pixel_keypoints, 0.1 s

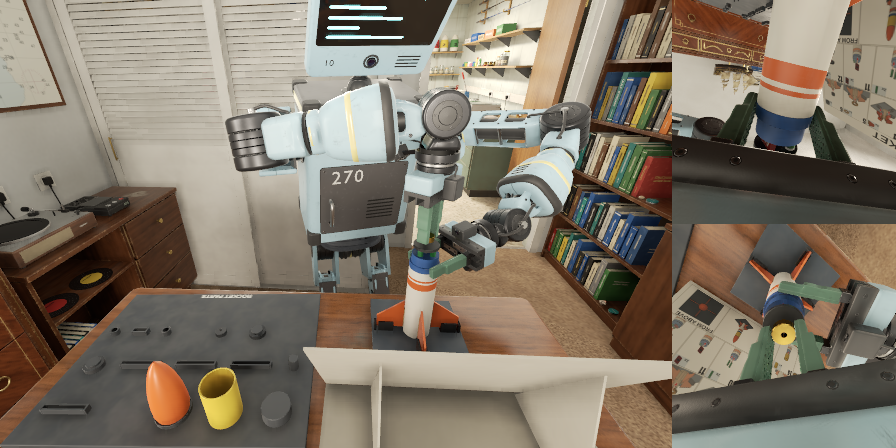R 168 17 559, 3 89 45, 69 -34 64, 24. L 170 74 589, -90 34 -27, 40 40 -82, 55. Base. Camera 521, -2 -89 -45

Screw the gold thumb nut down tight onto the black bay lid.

R598421504585521509595511500 L635522500599570505576544497 B500500500
